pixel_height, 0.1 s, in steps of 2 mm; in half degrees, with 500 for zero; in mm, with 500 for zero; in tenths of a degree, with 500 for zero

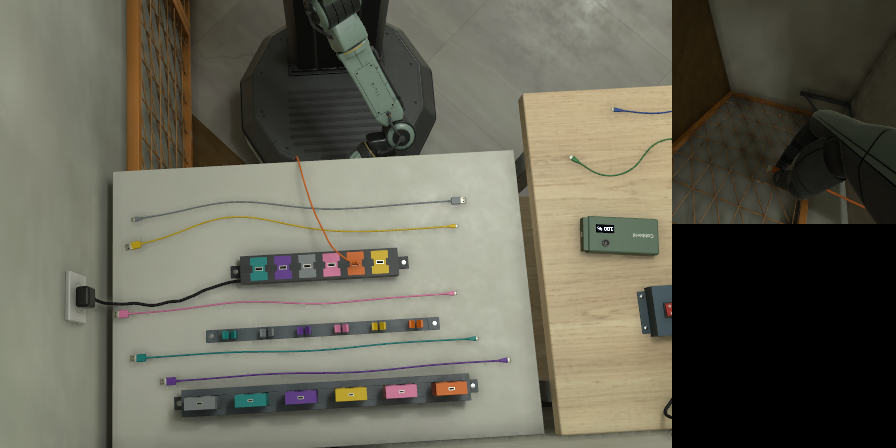R -64 1720 435, -90 43 9, -12 -4 -99, 0, tips 19 47 148, 23 67 150, 8 53 80, -14 49 72. Base. Camera 2269, 0 98 20, 100 0 0

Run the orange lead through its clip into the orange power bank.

R313188286498505496500t502512496i502487495m500500497r500501497 B500500500
